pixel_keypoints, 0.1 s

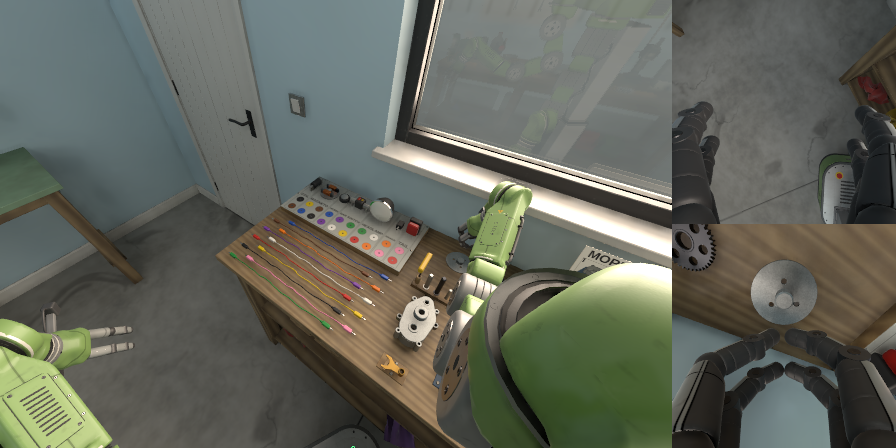R 454 59 880, 3 49 87, -99 -9 9, 4, tips 18 -11 145, 18 9 144, -18 8 144, -18 -8 144. L -554 284 576, -29 41 86, 89 -20 40, 126, tips 18 74 147, 18 -74 147, -18 -74 147, -18 74 147. Base. Camera 776, 0 -70 -72

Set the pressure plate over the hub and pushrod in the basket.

R646502507638528505622526507t500486501i500516502m500517502r500484502 L218689500 B500500500
